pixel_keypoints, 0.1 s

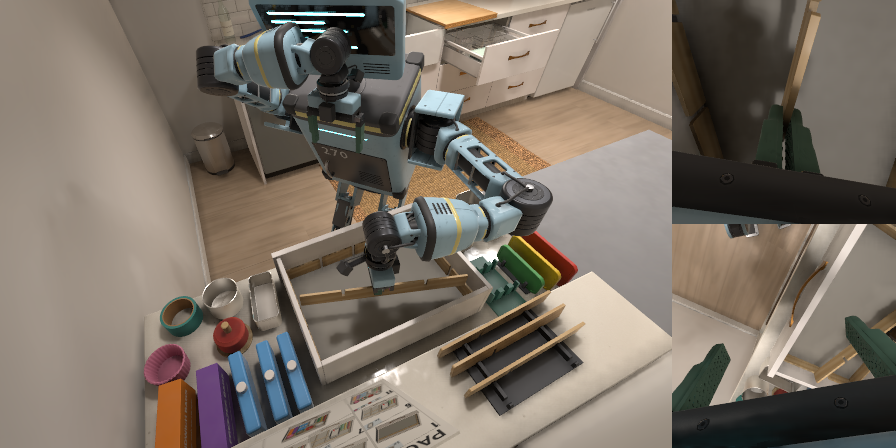R 2 -202 789, 6 68 73, 89 30 -35, 110. L 104 161 803, 6 68 73, -12 -72 68, 5. Base. Camera 802, -6 -68 -73

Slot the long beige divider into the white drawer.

R497306500 L542553498539591495541600502 B500500500
